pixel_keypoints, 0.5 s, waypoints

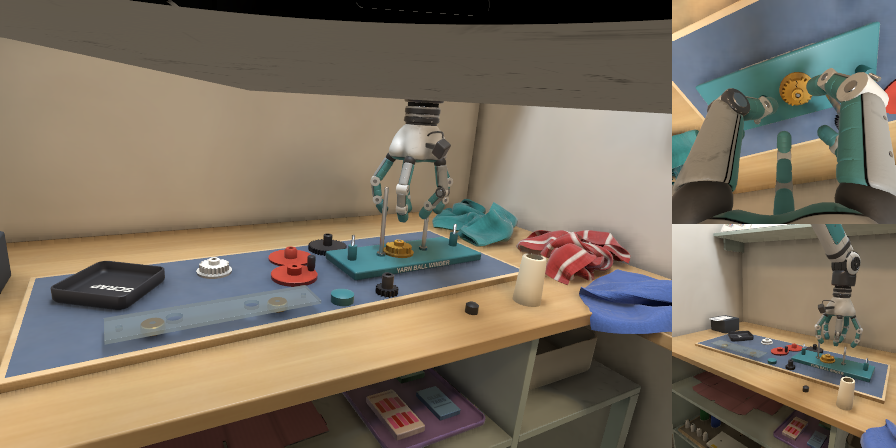R 138 -28 772, -6 96 27, -71 -23 67, 50, tips 0 -24 146, 48 -16 146, 30 41 146, -14 20 146, -56 -18 147. Camera 289, 5 -96 -27

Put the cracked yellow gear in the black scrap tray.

R578430524586532526557520520t500500500i500500500m500500500r500500500l498499500
